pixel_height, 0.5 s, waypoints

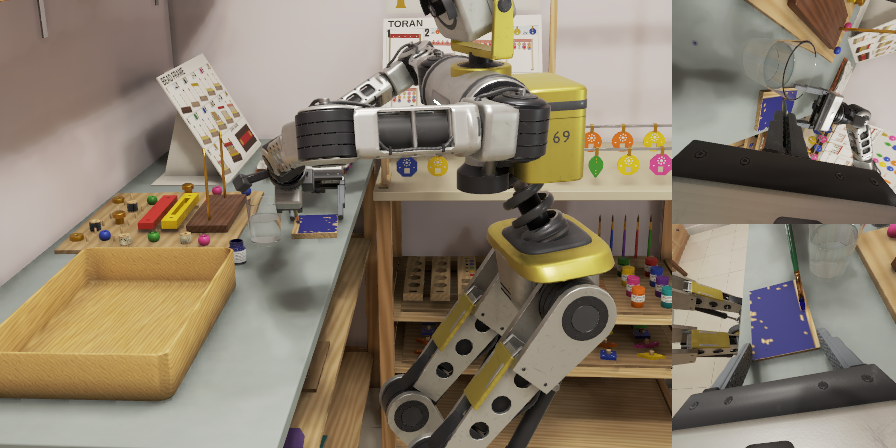R -63 574 1850, -2 67 -74, -100 0 3, 89. L -101 501 1706, 1 63 78, 2 -78 63, 5. Base. Camera 591, -1 31 95, 100 4 0

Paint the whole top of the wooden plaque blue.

R316213017500500500490 L291204088498500500495 B500500500
